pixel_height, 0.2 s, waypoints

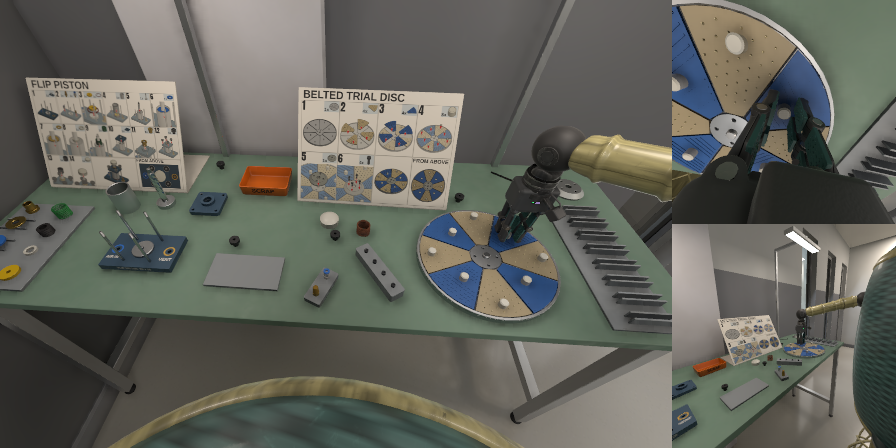R 426 561 508, 0 100 0, 100 0 -7, 24. Base. Head 17 47. Camera 603, 0 73 69, 100 0 0

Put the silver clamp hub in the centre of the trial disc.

R509229043500500500501 B500500500 E500500
